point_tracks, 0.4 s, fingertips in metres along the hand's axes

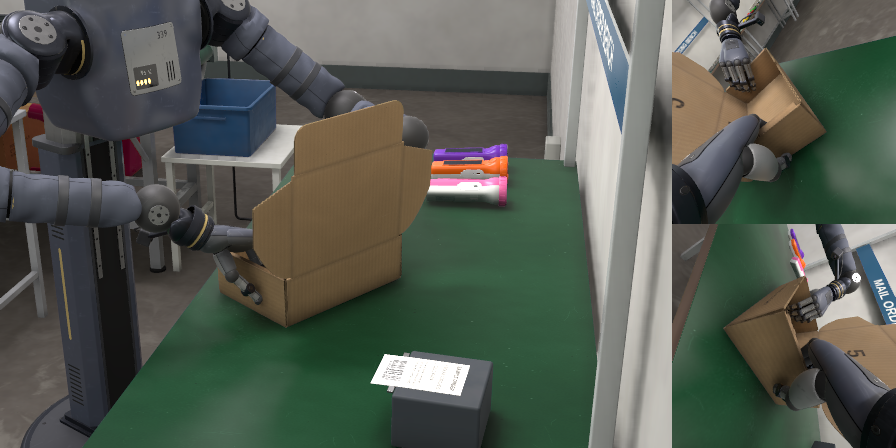R -118 110 1560, 48 88 5, 66 -40 64, 4, tips 16 36 124, 22 54 125, 3 54 125, -12 55 121, -28 56 109. L 48 49 1753, 3 94 33, 73 -24 64, 5, tips 15 -47 121, 21 -66 124, 5 -67 124, -13 -67 120, -28 -69 109. Base. Camera 1478, -1 -93 -37
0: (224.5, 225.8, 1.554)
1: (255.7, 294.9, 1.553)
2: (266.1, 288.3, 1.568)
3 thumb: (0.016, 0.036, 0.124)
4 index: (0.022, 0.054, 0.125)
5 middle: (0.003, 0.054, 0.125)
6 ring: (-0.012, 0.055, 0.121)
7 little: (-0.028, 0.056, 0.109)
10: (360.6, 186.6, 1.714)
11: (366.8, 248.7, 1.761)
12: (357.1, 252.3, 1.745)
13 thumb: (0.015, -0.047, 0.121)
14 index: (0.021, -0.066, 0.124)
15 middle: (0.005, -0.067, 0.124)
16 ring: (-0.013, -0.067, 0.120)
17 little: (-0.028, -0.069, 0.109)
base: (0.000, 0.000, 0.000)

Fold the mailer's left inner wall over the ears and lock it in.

0: (225.0, 225.8, 1.555)
1: (257.2, 294.2, 1.556)
2: (266.0, 288.5, 1.568)
3 thumb: (0.019, 0.066, 0.110)
4 index: (0.020, 0.039, 0.118)
5 middle: (0.005, 0.044, 0.120)
6 ring: (-0.012, 0.052, 0.120)
7 little: (-0.026, 0.054, 0.109)
10: (363.0, 185.3, 1.717)
11: (366.8, 248.5, 1.759)
12: (358.7, 251.1, 1.746)
13 thumb: (0.017, -0.067, 0.111)
14 index: (0.021, -0.055, 0.121)
15 middle: (0.004, -0.061, 0.122)
16 ring: (-0.012, -0.064, 0.121)
17 little: (-0.028, -0.067, 0.109)
